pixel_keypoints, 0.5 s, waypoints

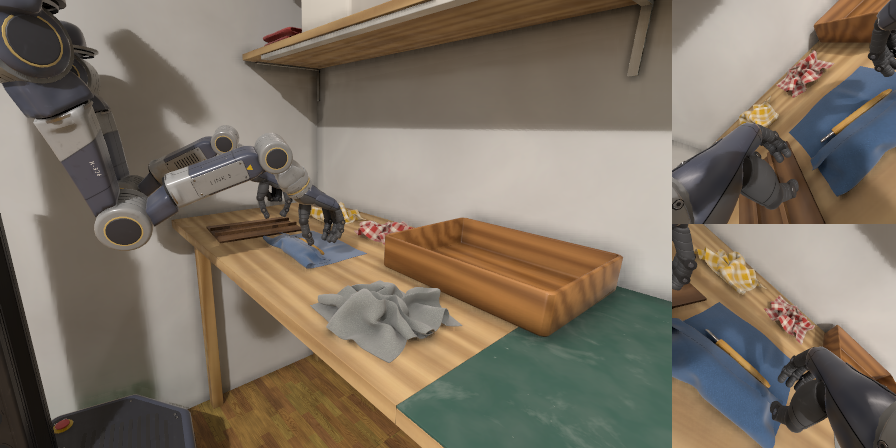R -41 33 846, 2 96 29, 77 -20 61, 29, tips 15 26 124, 21 69 125, 4 70 125, -13 71 122, -27 73 109. L -174 -32 1026, 2 96 28, -88 15 -44, 32, tips 15 -23 124, 23 -70 125, 6 -70 125, -10 -40 67, -22 -39 60. Base. Camera 1070, 1 -96 -27

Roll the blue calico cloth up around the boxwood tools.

R485459487477540486496530492t500497501i500501501m500500500r500500500l500500500 L442438474436505473456499479t500500500i500500500m500500499l500500500
